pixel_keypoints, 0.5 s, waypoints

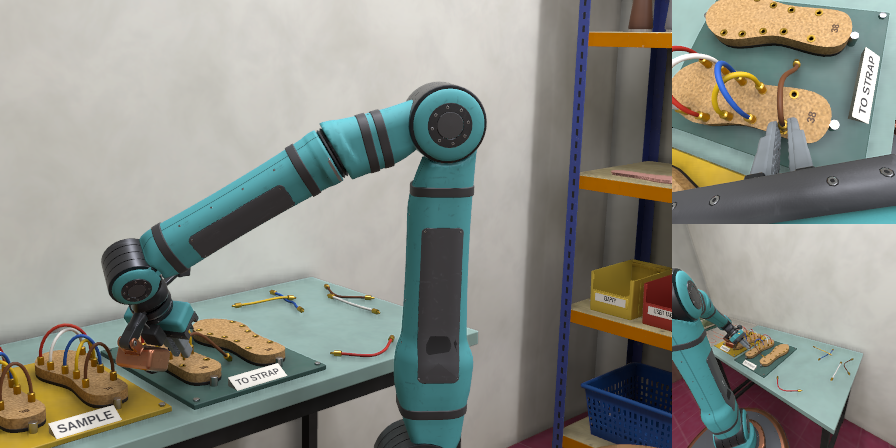R -274 221 1610, 23 65 72, 93 7 -36, 10. Camera 627, 1 -98 -21

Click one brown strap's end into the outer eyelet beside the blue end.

R317627499338684498348686501
